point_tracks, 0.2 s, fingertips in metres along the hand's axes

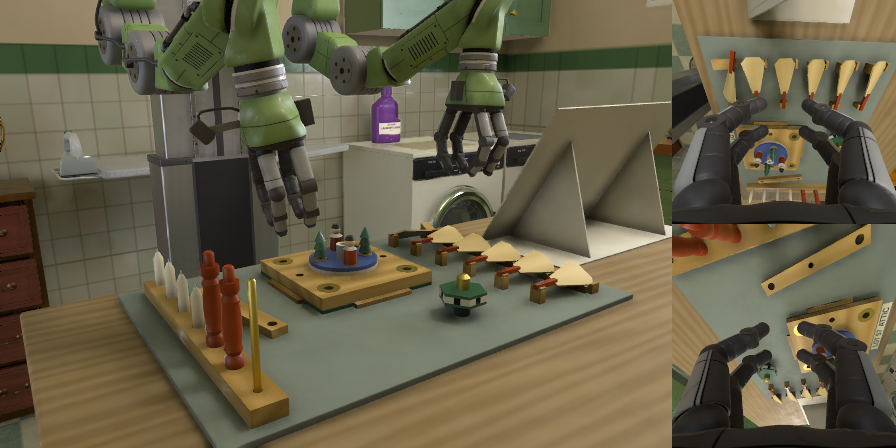R -57 -10 665, 18 93 31, -32 -24 91, 30, tips 18 -23 147, 18 23 147, -18 23 147, -18 -23 147. L 220 -98 896, -4 98 22, 54 21 -82, 38, tips 18 27 147, 18 -27 147, -18 -27 147, -18 27 147. Base. Camera 309, -1 -97 -25
0: (267.7, 118.3, 0.628)
1: (294.0, 219.5, 0.642)
2: (284.1, 210.1, 0.688)
3 thumb: (0.018, -0.023, 0.147)
4 index: (0.018, 0.023, 0.147)
5 middle: (-0.018, 0.023, 0.147)
6 ring: (-0.018, -0.023, 0.147)
10: (474.3, 90.4, 0.870)
11: (480.2, 166.5, 0.873)
12: (454.5, 162.4, 0.920)
13 thumb: (0.018, 0.027, 0.147)
14 index: (0.018, -0.027, 0.147)
15 middle: (-0.018, -0.027, 0.147)
16 ring: (-0.018, 0.027, 0.147)
base: (0.000, 0.000, 0.000)

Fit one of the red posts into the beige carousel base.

0: (230.1, 118.3, 0.584)
1: (263.3, 225.7, 0.598)
2: (256.1, 215.5, 0.645)
6 ring: (-0.018, -0.024, 0.147)
10: (474.2, 90.3, 0.870)
11: (480.1, 166.5, 0.872)
12: (454.4, 162.3, 0.920)
